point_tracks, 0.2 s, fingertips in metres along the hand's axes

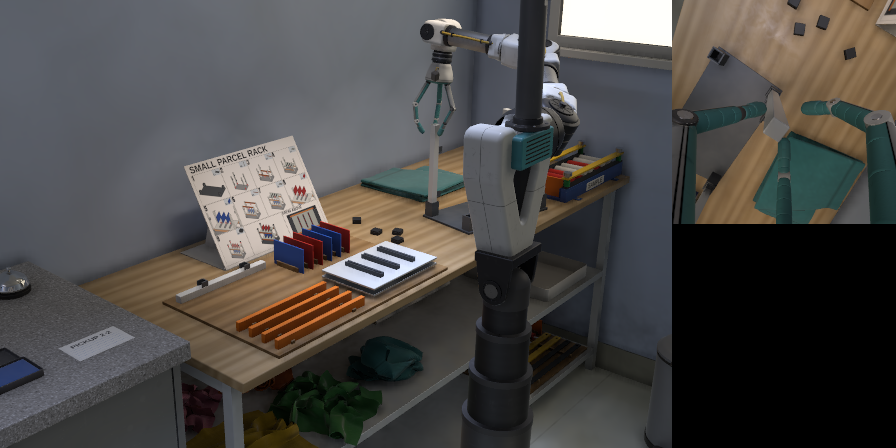R 289 -282 2604, -11 96 27, -69 -27 68, 45, tips 0 -29 199, 25 14 199, -25 14 199. Base. Camera 945, 0 -93 -36
0: (436.5, 89.7, 2.572)
1: (439.2, 131.5, 2.582)
2: (422.8, 127.3, 2.626)
3 thumb: (0.000, -0.029, 0.199)
4 index: (0.025, 0.014, 0.199)
5 middle: (-0.025, 0.014, 0.199)
base: (0.000, 0.000, 0.000)

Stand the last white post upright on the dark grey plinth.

0: (436.4, 87.5, 2.570)
1: (439.3, 129.4, 2.580)
2: (422.7, 125.2, 2.624)
4 index: (0.024, 0.015, 0.199)
5 middle: (-0.024, 0.014, 0.199)
